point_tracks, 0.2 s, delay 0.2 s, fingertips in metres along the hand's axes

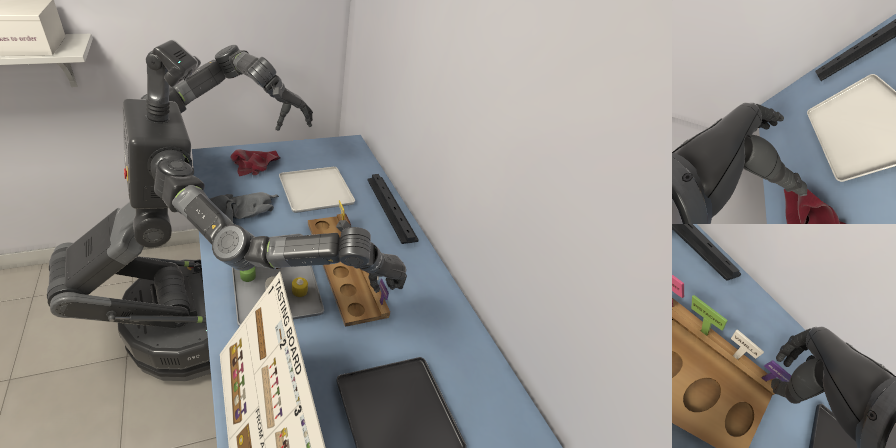R 127 162 1134, -2 75 66, 91 -25 32, 27, tips 15 26 124, 24 67 125, 6 67 126, -10 40 66, -21 40 59. L -148 -349 1526, -7 75 66, -91 21 -35, 96, tips 15 12 123, 21 -106 124, 4 -106 125, -13 -107 122, -28 -104 102. Base. Camera 1770, 7 -75 -66
0: (388.1, 252.3, 1.055)
1: (375.5, 287.2, 1.127)
2: (391.0, 281.9, 1.142)
3 thumb: (0.015, 0.026, 0.124)
4 index: (0.024, 0.067, 0.125)
5 middle: (0.006, 0.067, 0.126)
6 ring: (-0.010, 0.040, 0.066)
7 little: (-0.021, 0.040, 0.059)
10: (293.4, 91.9, 1.447)
11: (277.3, 126.4, 1.506)
12: (308.4, 122.0, 1.546)
13 thumb: (0.015, 0.012, 0.123)
14 index: (0.021, -0.106, 0.124)
15 middle: (0.004, -0.106, 0.125)
16 ring: (-0.013, -0.107, 0.122)
17 little: (-0.028, -0.104, 0.102)
base: (0.000, 0.000, 0.000)

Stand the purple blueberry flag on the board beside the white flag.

0: (390.1, 240.0, 1.028)
1: (376.4, 276.8, 1.099)
2: (393.6, 271.0, 1.115)
3 thumb: (0.015, 0.024, 0.124)
4 index: (0.024, 0.069, 0.125)
5 middle: (0.006, 0.069, 0.125)
7 little: (-0.022, 0.040, 0.059)
